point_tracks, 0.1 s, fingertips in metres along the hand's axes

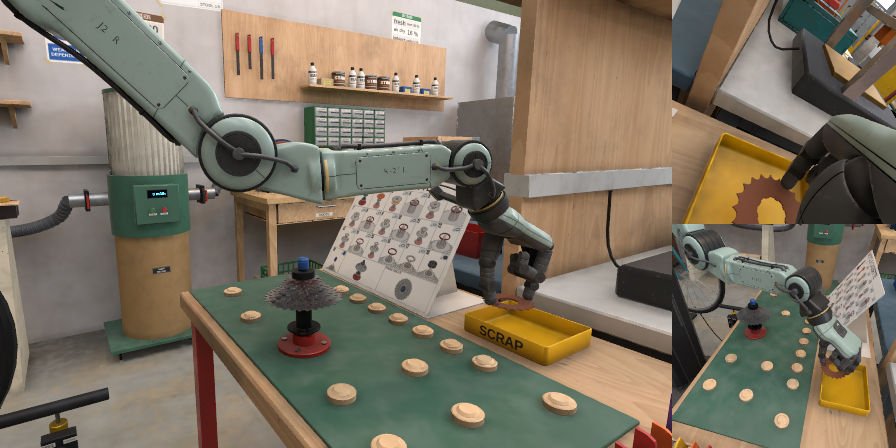R 310 122 762, 0 98 17, 96 -4 26, 38, tips 19 16 149, 20 93 150, 8 53 76, -14 51 67. Base. Camera 340, 0 -98 -18
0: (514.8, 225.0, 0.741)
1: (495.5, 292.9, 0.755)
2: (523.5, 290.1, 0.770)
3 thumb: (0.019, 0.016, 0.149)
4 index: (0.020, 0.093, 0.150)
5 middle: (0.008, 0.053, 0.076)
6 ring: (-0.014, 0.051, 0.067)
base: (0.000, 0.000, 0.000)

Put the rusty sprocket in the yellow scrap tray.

0: (514.2, 224.2, 0.740)
1: (498.7, 291.8, 0.756)
2: (519.5, 289.7, 0.767)
3 thumb: (0.021, 0.036, 0.146)
4 index: (0.022, 0.073, 0.147)
base: (0.030, 0.000, 0.000)
